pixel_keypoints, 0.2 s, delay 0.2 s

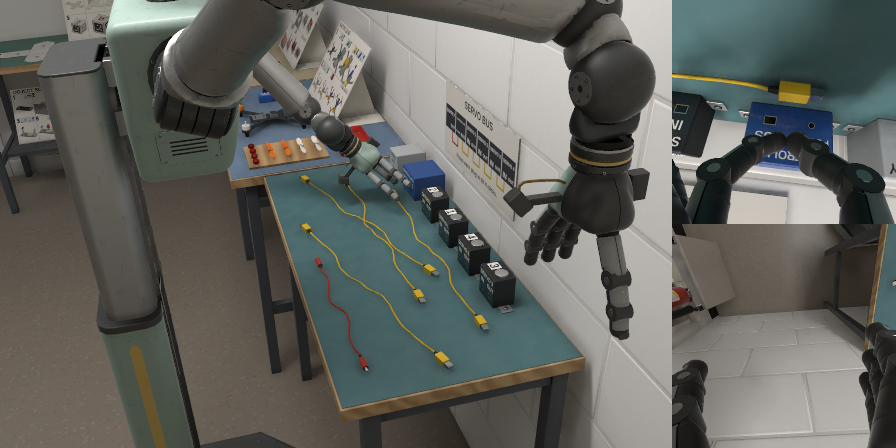R 275 67 762, 6 86 50, -23 -48 85, 126, tips 0 -75 145, 23 74 147, 0 74 147, -23 74 147. L 157 -123 1859, 74 51 44, -23 -42 88, 0, tips 0 11 144, 23 -101 130, 0 -5 144, -23 -97 134. Base. Camera 888, -6 -86 -50

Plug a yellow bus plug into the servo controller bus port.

R756445500 L524396501555429503558435499t500503502i500498499m500494503r500496497 B500500500
